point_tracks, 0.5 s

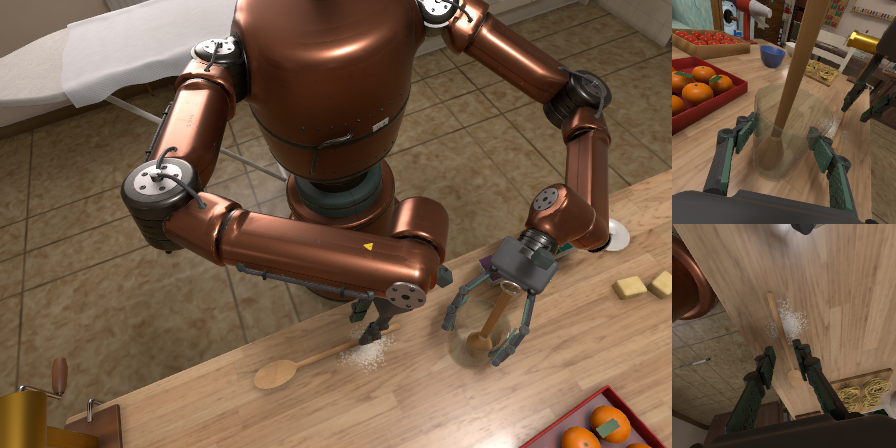R 49 180 737, -22 64 74, 35 76 -55, 33. L 239 198 717, -55 83 2, -75 -51 43, 84. Camera 1571, -11 -55 -83
0: (383.0, 289.2, 0.649)
1: (356.9, 310.9, 0.752)
2: (368.3, 337.5, 0.723)
10: (511.5, 279.8, 0.715)
11: (446.7, 318.9, 0.740)
12: (500.3, 356.7, 0.694)

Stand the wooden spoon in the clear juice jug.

0: (378.9, 305.1, 0.693)
1: (355.0, 324.0, 0.796)
2: (365.2, 348.5, 0.768)
10: (511.4, 280.5, 0.717)
11: (448.2, 320.5, 0.740)
12: (498.2, 355.9, 0.698)
